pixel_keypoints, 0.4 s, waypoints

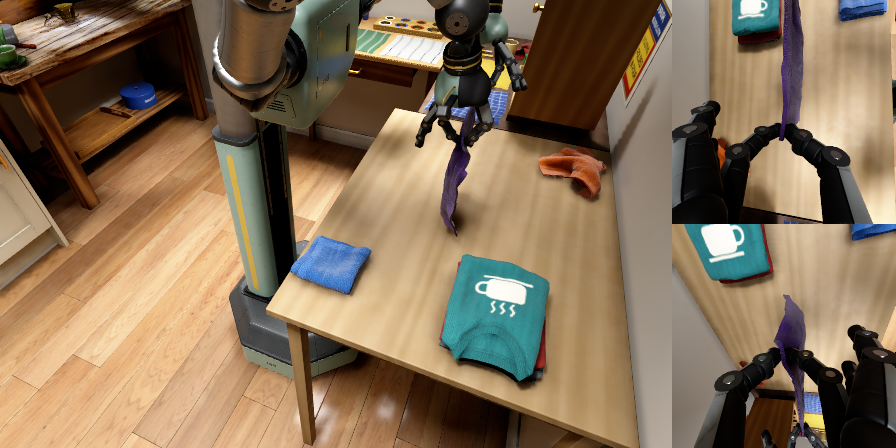R 240 -162 774, 24 64 73, -87 -20 46, 0, tips 0 -11 145, 23 78 145, 0 7 148, -23 77 145. L 327 -310 926, 1 96 29, -86 -14 50, 0, tips 0 8 145, 23 -78 145, 0 -7 148, -23 -86 142. Base. Camera 1508, 1 -72 -70

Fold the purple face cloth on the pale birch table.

R625286500629371502621370498t500525487i500500500m500464475r500500500 L648207500t500476487i500500500m500536476r500500500 B446500500
